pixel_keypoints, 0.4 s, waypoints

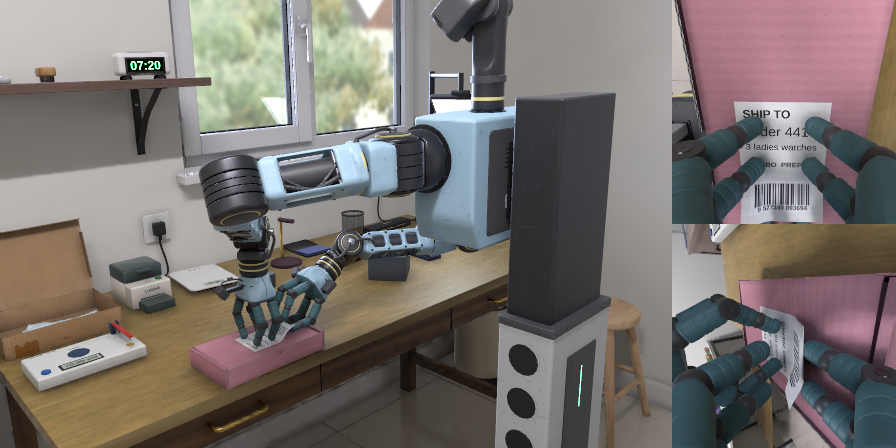R -111 203 1310, -62 67 -41, 42 72 55, 24, tips 19 -18 131, 19 22 131, -19 21 131, -19 -18 131. L -165 230 1268, 2 97 25, -67 -17 72, 30, tips 19 23 131, 19 -23 131, -19 -23 131, -19 23 131. Base. Camera 584, -3 -97 -25

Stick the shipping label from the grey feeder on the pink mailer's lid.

R489576509450623508460645510t500500500i500502500m500501500r500500500 L417584501416660498427669502t500500499i500500500m500501500r500505501 B500500500
